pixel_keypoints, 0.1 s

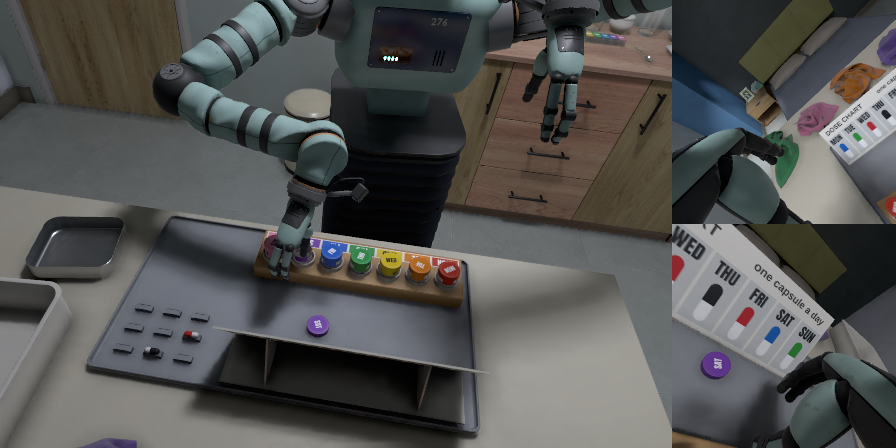R -73 66 823, -7 71 70, -51 58 -63, 45, tips 13 10 105, 18 68 105, 3 68 105. L 277 -150 651, -7 71 70, 0 -70 71, 81, tips 13 10 103, 18 -89 104, 3 -90 105. Base. Camera 721, 7 -71 -70

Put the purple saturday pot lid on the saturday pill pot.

R465497487477554488449590488t500500500i500501500m500500500 L737205500 B500500500
